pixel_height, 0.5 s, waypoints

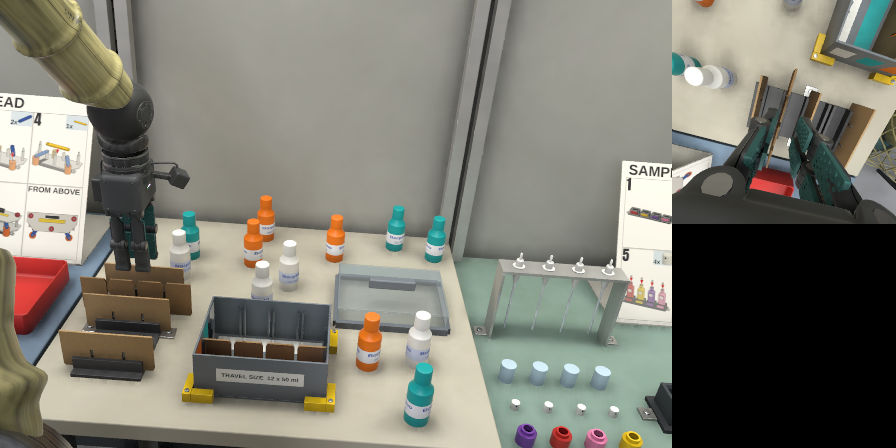R -272 519 834, 1 100 1, -3 1 -100, 26. Camera 639, 3 47 88, 100 -7 0

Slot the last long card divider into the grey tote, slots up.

R132258106500501501500
